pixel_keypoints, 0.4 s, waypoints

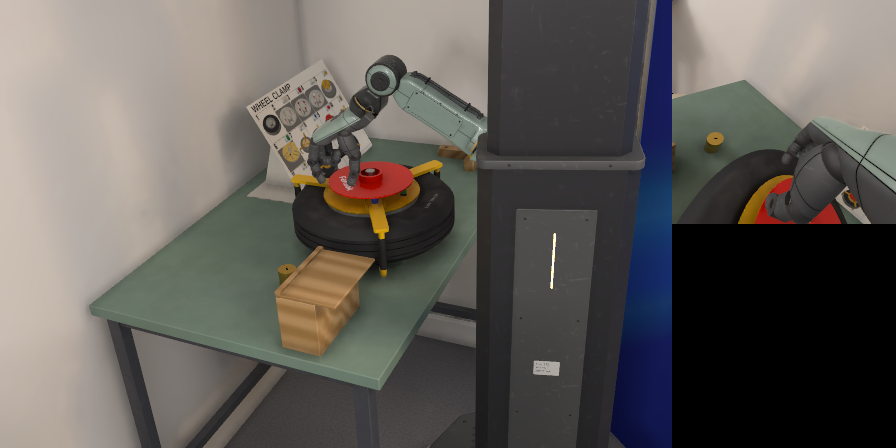R 0 -102 1672, 9 87 48, -93 -11 36, 31, tips 20 21 148, 20 91 150, 8 52 89, -13 48 79. Base. Camera 1647, -8 -88 -47

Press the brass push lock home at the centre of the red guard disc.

R462390471481469473455467471t499498500i499502500m500500501r499500501 B500500500
